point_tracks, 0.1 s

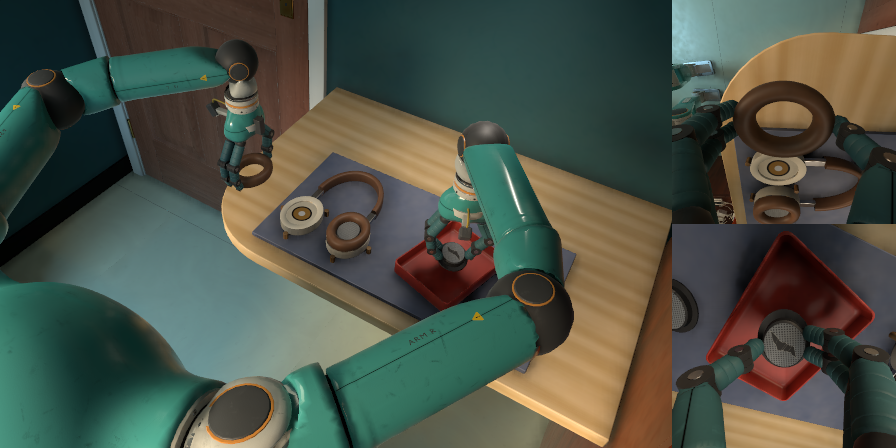R 211 47 988, -3 70 71, -99 -14 9, 37, tips 0 -28 145, 12 26 146, -12 27 146. L -170 -113 1106, -1 69 72, 54 -60 59, 87, tips 0 54 145, 12 -50 147, -12 -50 147. Base. Camera 816, 2 -69 -72
0: (466.8, 200.5, 0.902)
1: (469.4, 251.6, 0.985)
2: (437.2, 247.1, 0.990)
3: (0.000, -0.028, 0.145)
4: (0.012, 0.026, 0.146)
5: (-0.012, 0.027, 0.146)
10: (243.3, 116.8, 1.019)
11: (266.2, 152.4, 1.137)
12: (232.5, 181.7, 1.074)
13: (0.000, 0.054, 0.145)
14: (0.012, -0.050, 0.147)
15: (-0.012, -0.050, 0.147)
base: (0.000, 0.000, 0.000)

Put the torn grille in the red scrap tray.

0: (465.8, 205.7, 0.910)
1: (464.0, 255.2, 0.994)
2: (440.2, 251.8, 0.998)
3: (0.000, -0.021, 0.144)
4: (0.012, 0.021, 0.146)
5: (-0.012, 0.021, 0.145)
10: (243.5, 116.8, 1.019)
11: (264.2, 154.4, 1.133)
12: (235.1, 179.5, 1.079)
13: (0.000, 0.017, 0.141)
14: (0.012, -0.020, 0.144)
15: (-0.012, -0.022, 0.144)
